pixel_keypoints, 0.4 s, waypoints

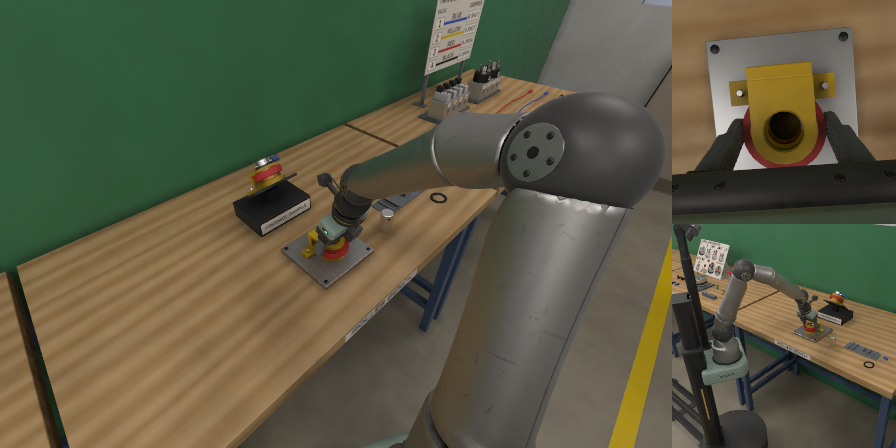R -9 44 758, -24 53 81, 71 -47 52, 78. Base. Head -15 42. Camera 593, 0 -74 -67

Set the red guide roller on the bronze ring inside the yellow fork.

R509484502478544494512507508 B500500500
